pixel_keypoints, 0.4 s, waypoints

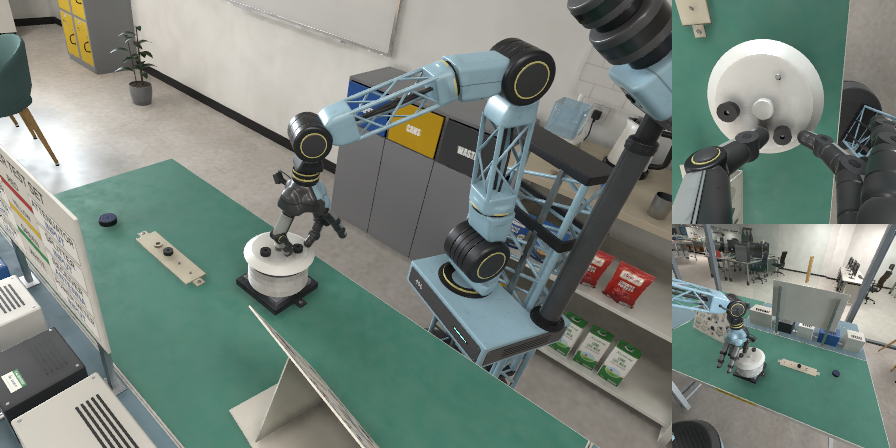R -89 47 1099, -12 81 57, 74 -30 60, 37, tips 0 -32 175, 30 114 166, 0 29 178, -30 114 166. Base. Camera 826, 12 -81 -57

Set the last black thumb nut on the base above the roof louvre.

R466459494452530493472516497t500500500i500510492m500501500r500510491 B500500500
